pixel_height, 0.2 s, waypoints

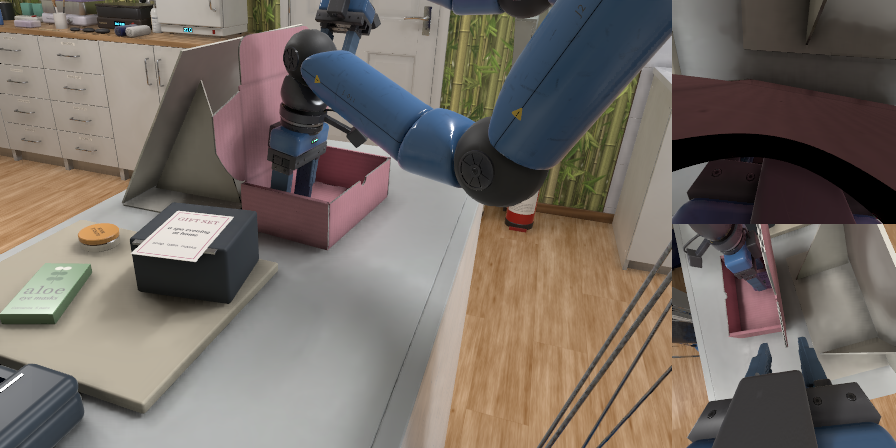R -4 171 1014, -24 85 -47, -89 0 46, 40. L -62 341 783, -14 99 7, 46 0 89, 61. Base. Camera 381, 1 44 90, 100 -3 0

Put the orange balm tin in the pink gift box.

R331064210 L297169092501500501514 B500500500
